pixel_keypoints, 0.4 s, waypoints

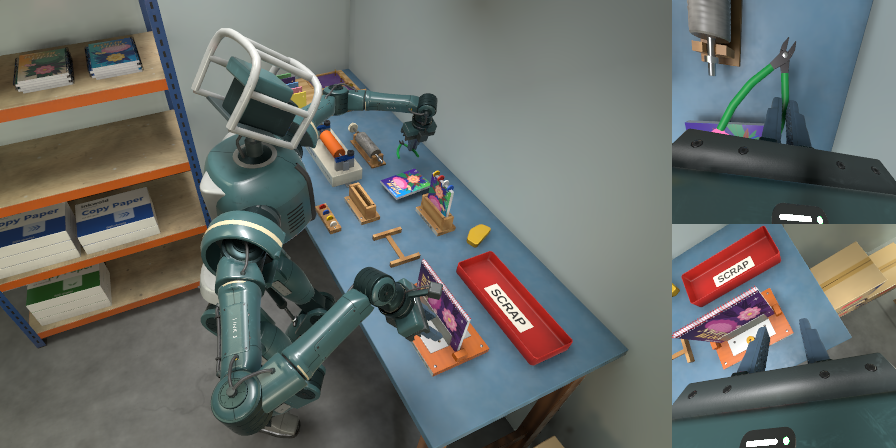R 204 215 975, 64 48 60, 13 71 -70, 40. L 278 -282 1679, -9 50 86, 94 -23 23, 8. Base. Camera 1898, 0 -71 -71

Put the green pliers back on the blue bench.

R563618500 L585358546576384545572385546 B499500500
